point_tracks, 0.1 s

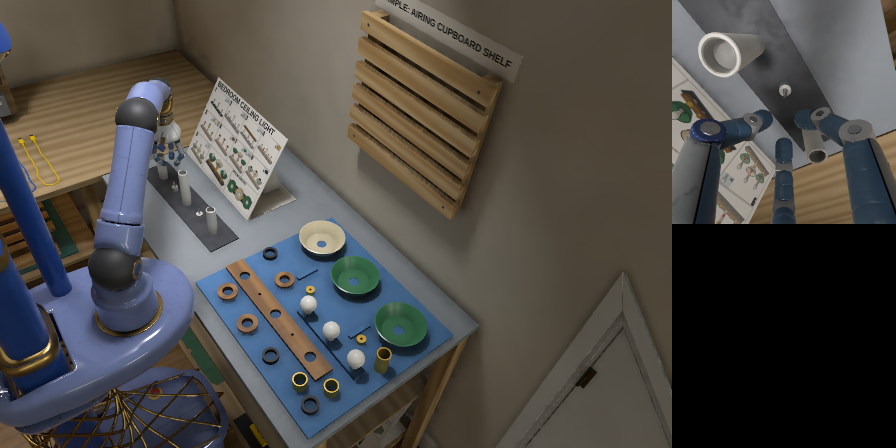R -527 -204 1671, -8 70 71, -91 -34 23, 26, tips 0 -21 146, 18 10 146, -18 10 147. Base. Camera 1200, 8 -71 -70
0: (164.0, 127.6, 1.586)
1: (175.6, 161.2, 1.665)
2: (163.6, 156.8, 1.676)
3: (0.000, -0.021, 0.146)
4: (0.018, 0.010, 0.146)
5: (-0.018, 0.010, 0.147)
base: (0.000, 0.000, 0.000)

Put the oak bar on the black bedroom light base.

0: (165.1, 121.5, 1.557)
1: (179.8, 157.6, 1.632)
2: (161.5, 150.3, 1.650)
3: (0.000, -0.035, 0.146)
4: (0.030, 0.018, 0.147)
5: (-0.030, 0.017, 0.147)
